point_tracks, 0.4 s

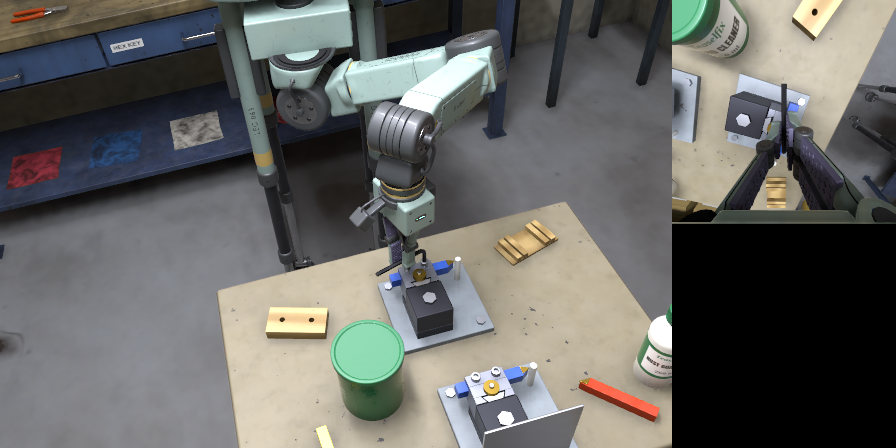R 109 49 1018, 10 69 72, -51 -59 63, 4. Base. Camera 903, -11 -68 -72
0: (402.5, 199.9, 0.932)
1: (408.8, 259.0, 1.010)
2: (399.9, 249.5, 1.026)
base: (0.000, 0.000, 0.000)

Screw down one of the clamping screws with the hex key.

0: (402.4, 198.8, 0.931)
1: (407.3, 257.3, 1.011)
2: (400.1, 249.1, 1.024)
